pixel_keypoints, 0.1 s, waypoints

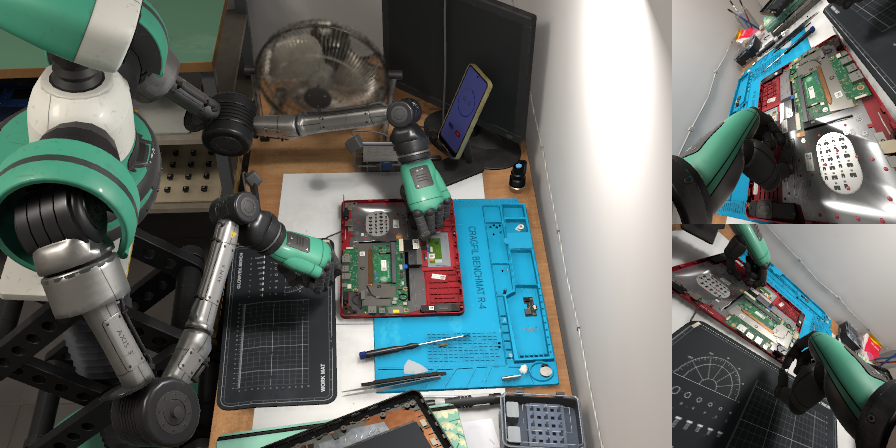R -37 104 1638, 7 72 69, 100 -5 -5, 1, tips 17 35 106, 19 58 108, 7 44 67, -10 42 60, -21 41 54. L 149 17 1788, 6 74 68, -30 -63 71, 1, tips 18 -35 106, 18 -59 108, 6 -43 74, -10 -40 66, -21 -39 60. Base. Camera 1246, -6 -73 -68

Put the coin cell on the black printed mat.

R453521505460598504469597503t500503498i500497498m500500499r500500500l500499500 L580441502577509503582523501t500500500i499498502m500500501r500500499l500500500 B500500500
